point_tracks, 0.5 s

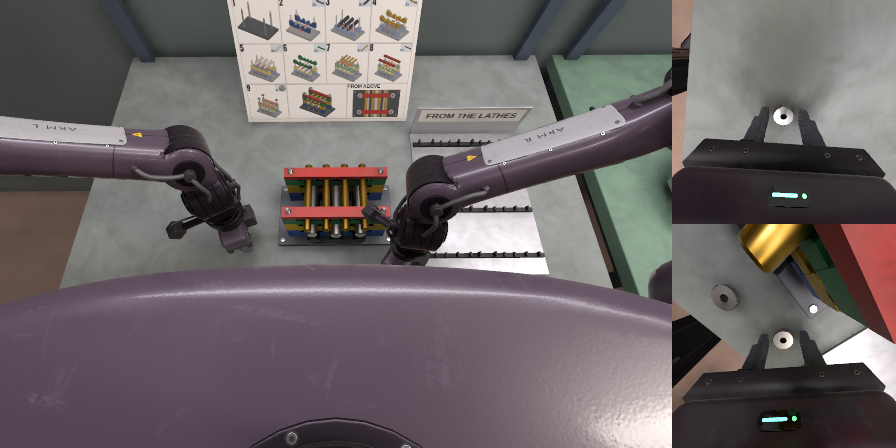R 129 84 674, 0 37 93, 57 -76 31, 44. L -203 31 694, 0 37 93, -35 -87 35, 42. Base. Head 0 68. Camera 671, 0 -37 -93
0: (406.6, 244.5, 0.563)
1: (387.3, 273.8, 0.664)
2: (402.4, 250.0, 0.684)
10: (226.3, 215.4, 0.583)
11: (240.4, 224.6, 0.705)
12: (247.2, 249.4, 0.683)
base: (0.000, 0.000, 0.000)
head: (-0.001, 1.185)

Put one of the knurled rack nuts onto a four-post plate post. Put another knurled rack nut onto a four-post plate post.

0: (405.8, 246.0, 0.569)
1: (389.3, 270.6, 0.673)
2: (399.2, 255.0, 0.686)
10: (227.6, 216.6, 0.588)
11: (242.5, 229.2, 0.707)
12: (247.1, 246.0, 0.692)
